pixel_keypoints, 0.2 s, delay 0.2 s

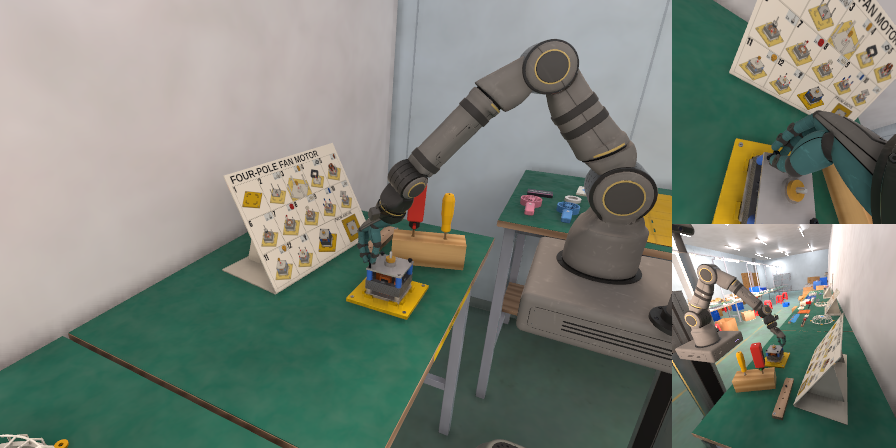R 79 78 1013, 1 98 20, -52 -16 84, 4, tips 13 31 104, 20 48 105, 5 49 105. Base. Camera 577, 1 -92 -40

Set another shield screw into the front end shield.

R535476481536554501531549495t501502499i499499500m500500501 B500500500
